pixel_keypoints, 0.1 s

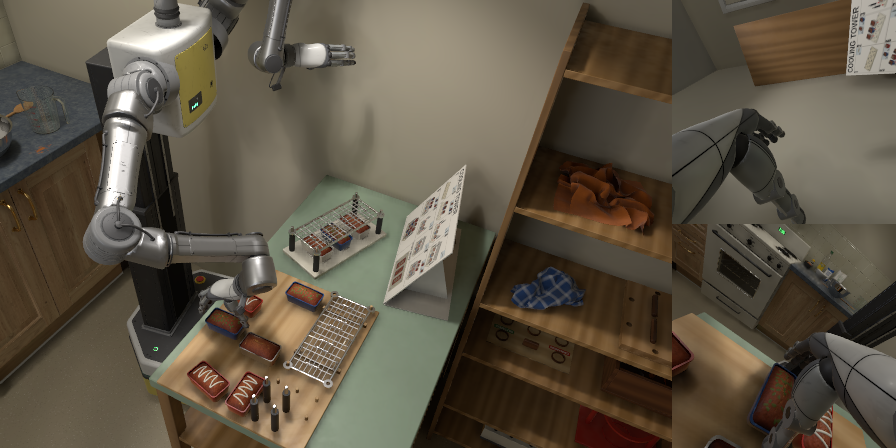R -300 250 1476, -7 75 66, -90 -33 29, 104, tips 8 -13 131, 25 116 133, 7 116 133, -11 116 129. L -6 -490 1664, 51 -20 84, -86 -5 51, 104, tips 9 10 133, 25 -112 135, 6 -113 135, -11 -113 131. Camera 1245, 7 -75 -66

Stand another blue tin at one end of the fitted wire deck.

R383582488405642487370615490t500504502i500495502m500495502r500496502 L475254500
